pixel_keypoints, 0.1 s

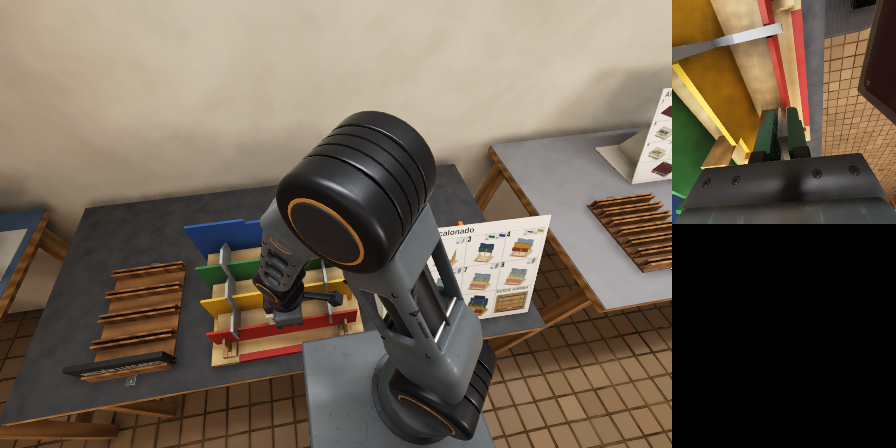R -100 203 685, 0 58 81, 16 80 -57, 12. Base. Camera 848, 0 -58 -81

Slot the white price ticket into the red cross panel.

R448601503455625498456639507 B500500500
